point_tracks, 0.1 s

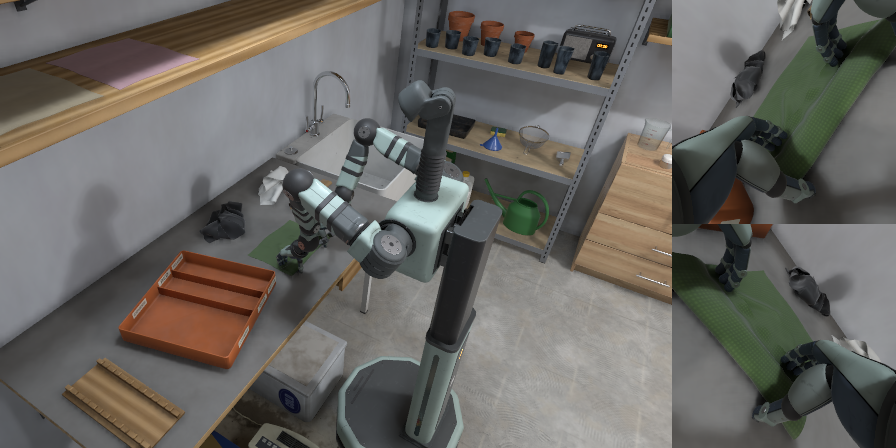R -77 69 1799, -4 80 60, -90 -29 32, 65, tips 12 0 105, 18 78 105, 3 78 105, -11 79 102. L -156 150 1691, 0 78 62, 77 40 -50, 66, tips 13 0 104, 18 -79 105, 3 -79 105, -10 -79 102. Base. Camera 2039, 3 -78 -62
0: (315.5, 215.7, 1.726)
1: (325.0, 244.3, 1.785)
2: (305.2, 237.7, 1.812)
3: (0.012, 0.000, 0.105)
4: (0.018, 0.078, 0.105)
5: (0.003, 0.078, 0.105)
6: (-0.011, 0.079, 0.102)
10: (289.8, 239.1, 1.617)
11: (300.4, 269.8, 1.670)
12: (283.2, 259.3, 1.713)
13: (0.013, 0.000, 0.104)
14: (0.018, -0.079, 0.105)
15: (0.003, -0.079, 0.105)
16: (-0.010, -0.079, 0.102)
base: (0.000, 0.000, 0.000)

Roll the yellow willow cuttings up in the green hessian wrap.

0: (315.4, 216.0, 1.727)
1: (324.7, 244.5, 1.786)
2: (305.4, 238.1, 1.813)
3: (0.012, 0.002, 0.105)
4: (0.018, 0.076, 0.105)
5: (0.003, 0.077, 0.105)
6: (-0.011, 0.076, 0.102)
10: (289.8, 239.4, 1.617)
11: (300.1, 269.8, 1.671)
12: (283.6, 259.8, 1.712)
13: (0.013, -0.004, 0.105)
14: (0.018, -0.077, 0.105)
15: (0.003, -0.078, 0.105)
16: (-0.010, -0.075, 0.102)
